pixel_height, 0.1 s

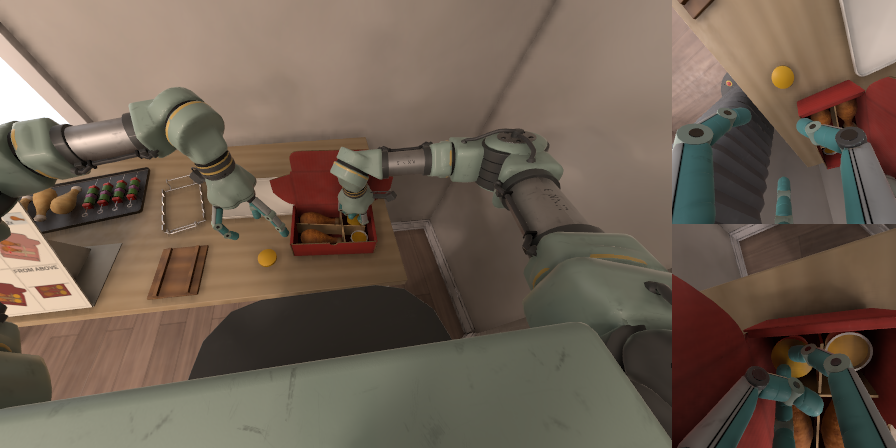R 66 570 421, 13 97 21, -58 24 -78, 23, tips 0 29 102, 14 7 146, -13 7 146. L -185 440 300, 15 99 -9, -9 10 99, 88, tips 0 25 147, 44 -25 147, -70 -41 146. Base. Head -8 56. Camera 628, 0 83 56, 100 0 0

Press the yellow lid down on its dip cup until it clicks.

R357214053500500500501i500501501m500500500 L254221189500500500501t500500500i501501500m500500500 B500500500 E501500
